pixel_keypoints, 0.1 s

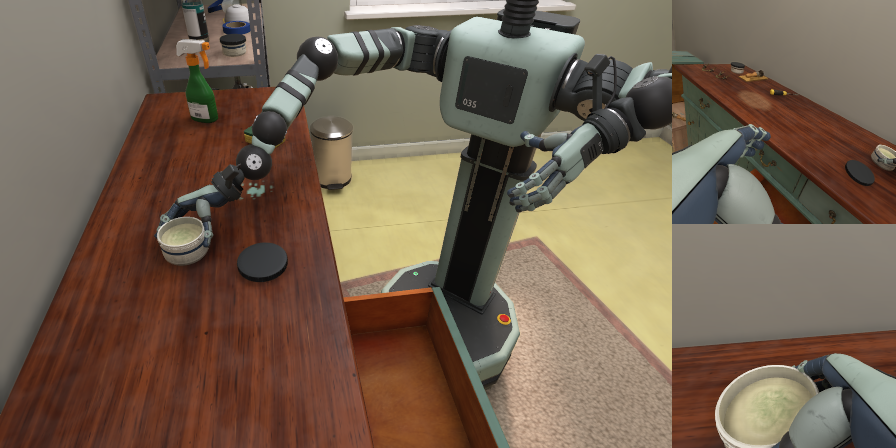R -293 28 825, -20 96 -21, -97 -16 19, 81, tips 12 -10 102, 18 89 104, 3 89 104, -10 87 102. L 263 -88 644, -78 12 62, 38 -70 61, 81, tips 13 31 89, 18 -110 90, 3 -111 91, -11 -111 88. Camera 1550, 0 -76 -65

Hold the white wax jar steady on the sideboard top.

R364432500369527501326514499t501512503i500491503m500497501r500497500 L766384500t500500500i500500500m500500500r500500500
